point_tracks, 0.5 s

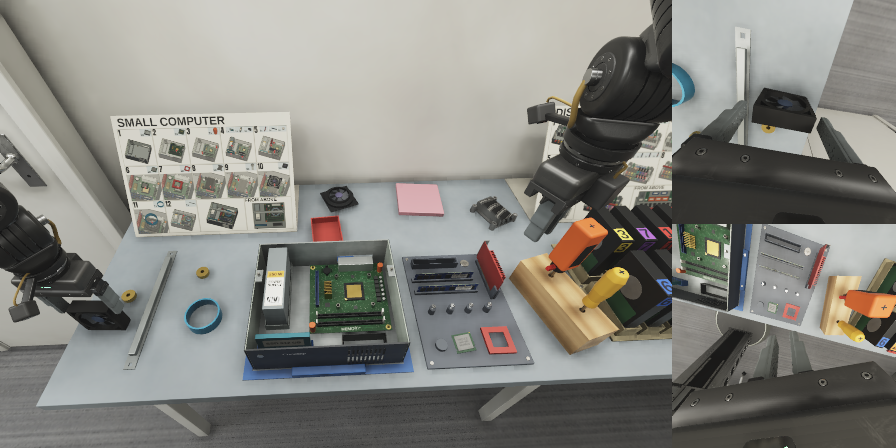R 290 5 467, 0 69 73, 85 -38 36, 17. L -480 160 641, 0 68 73, -100 -1 1, 98. Base. Head -3 47. Camera 651, 0 -68 -73
0: (587.3, 156.4, 0.380)
1: (531.4, 231.9, 0.460)
2: (547.9, 221.8, 0.474)
10: (49.0, 269.7, 0.553)
11: (58.3, 304.9, 0.642)
12: (118.5, 305.6, 0.641)
base: (0.000, 0.000, 0.000)
head: (-0.051, 0.819)

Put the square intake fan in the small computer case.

0: (587.5, 156.4, 0.380)
1: (531.5, 232.0, 0.460)
2: (548.1, 221.9, 0.474)
10: (56.1, 275.6, 0.566)
11: (63.5, 309.4, 0.654)
12: (123.0, 309.9, 0.654)
head: (-0.049, 0.821)
